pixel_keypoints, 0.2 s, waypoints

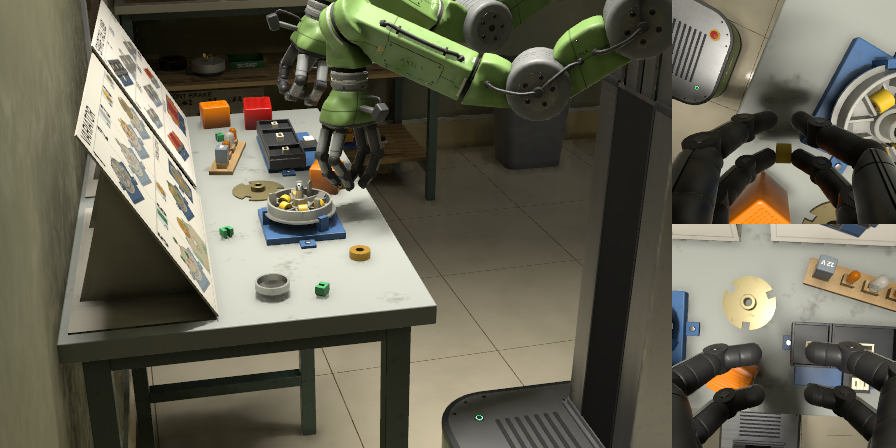R -74 -219 1647, -32 90 30, -26 -38 89, 30, tips 18 -23 131, 18 23 131, -18 23 131, -18 -23 131. L 22 -75 1528, 1 95 31, -82 18 -55, 10, tips 18 13 147, 18 -13 146, -18 -14 147, -18 14 147. Base. Camera 605, -1 -91 -40

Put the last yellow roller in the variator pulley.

R478218500461322499454308501t500500500i500500500m500500500r500500500 L507315482503427485513418493t500501500i500500500m500503499r500497499 B500500500
